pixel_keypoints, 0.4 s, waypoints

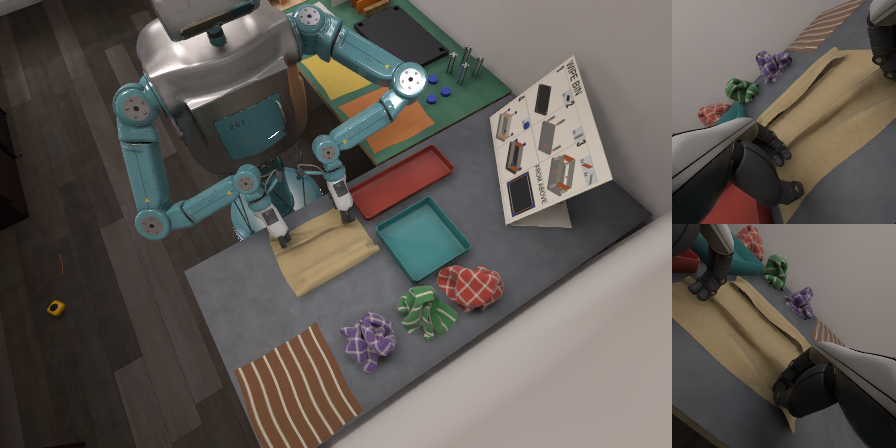R -160 42 1111, 6 46 89, 50 76 -43, 0, tips 15 46 121, 21 54 124, 4 53 123. L 15 -37 1137, 2 40 92, -50 -79 36, 34, tips 15 -23 125, 21 -71 125, 5 -71 125. Base. Camera 1781, -5 -44 -90

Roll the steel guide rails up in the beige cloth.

R439491501444514502449525499t502507497i499494498m500500500 L503453502500472501507489504t501496500i500501500m500501500 B500500500
